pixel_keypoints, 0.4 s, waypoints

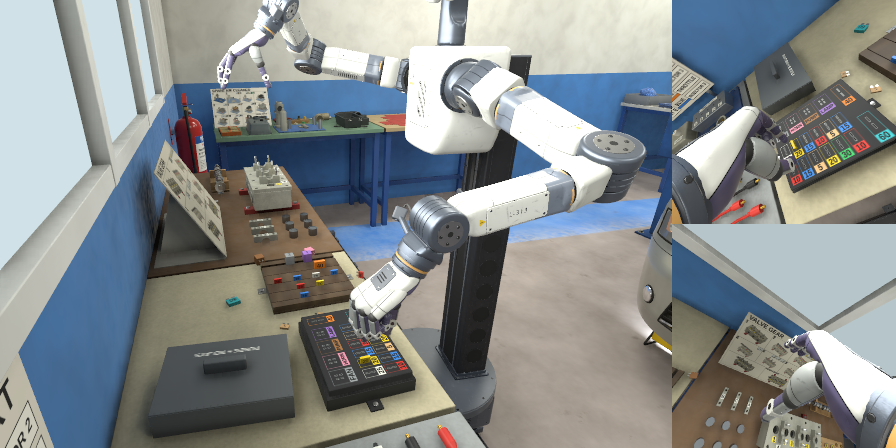R -241 -375 1114, 0 92 39, -98 8 -17, 96, tips 15 -12 123, 21 106 124, 4 106 125, -13 107 122, -28 104 102. L 68 185 715, 8 87 48, 95 -21 22, 14, tips 15 -27 124, 15 -67 126, 6 -44 74, -10 -40 66, -21 -39 60. Base. Camera 1352, 0 -92 -39

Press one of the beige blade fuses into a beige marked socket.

R406217500t500500500 L500570589513648577496652583t500500500i500501500m500500500r500501500l500500500 B500500500
